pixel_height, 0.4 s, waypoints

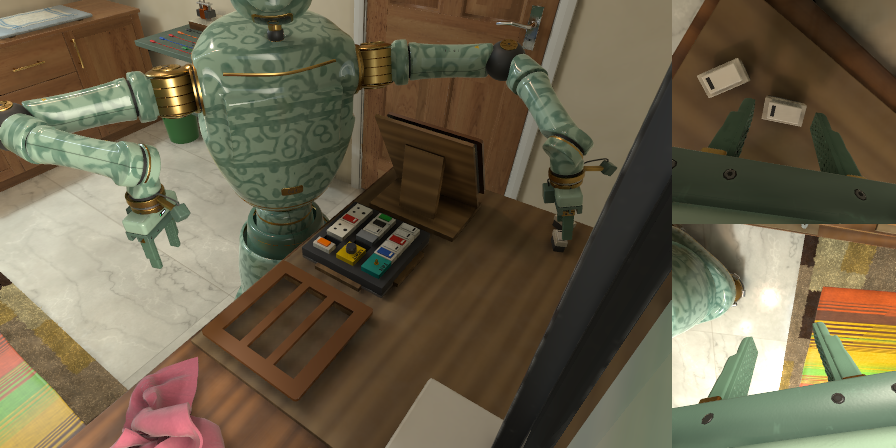R -356 629 674, 0 100 0, -27 0 -96, 57. L 520 664 792, 25 97 -6, -21 0 -98, 57. Base. Camera 740, -1 64 77, 100 1 0

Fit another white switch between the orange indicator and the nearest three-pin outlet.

R165251111 L560234047501500501500 B500500500
